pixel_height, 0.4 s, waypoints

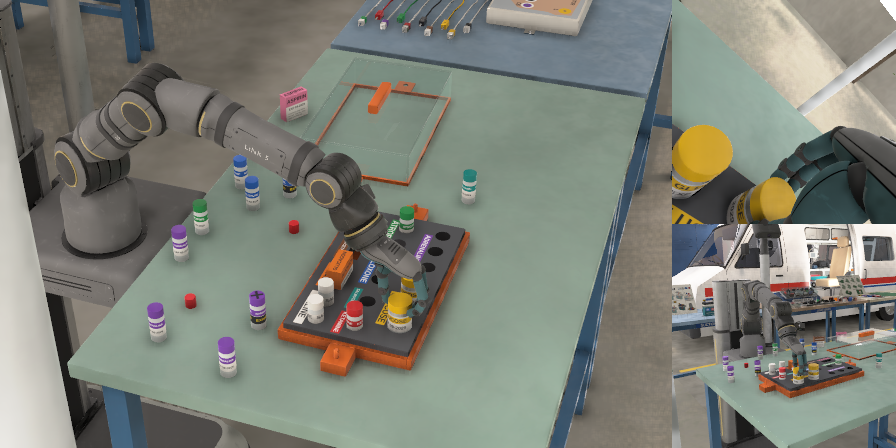R 89 1047 1280, 0 100 1, 87 0 -50, 32, tips 14 15 105, 18 60 106, 3 59 106. Camera 1120, 0 58 82, 100 1 0

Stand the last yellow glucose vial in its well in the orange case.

R400295086499500501515t500493500i500509500m500509500
